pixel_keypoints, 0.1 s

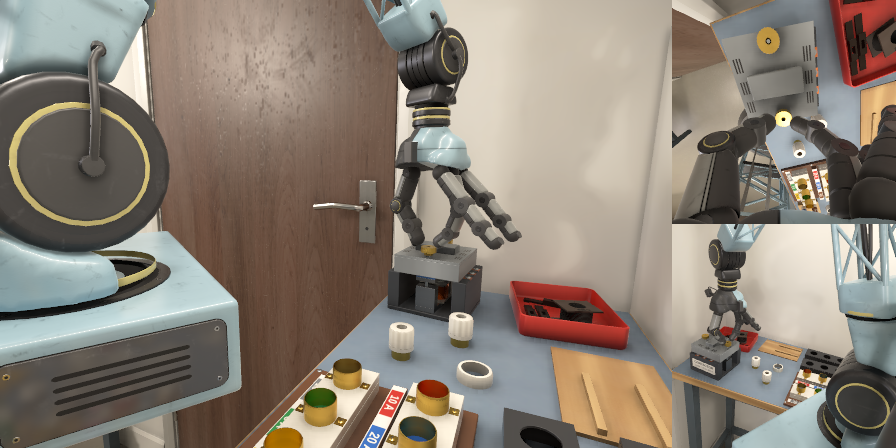R 158 18 625, 2 99 15, 70 9 -71, 18, tips 0 -23 175, 30 123 158, 0 19 177, -30 121 160. Camera 264, 0 -99 -17

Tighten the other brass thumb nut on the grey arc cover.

R593406497579512492605514507t500499501i500502499m500504501r500504496
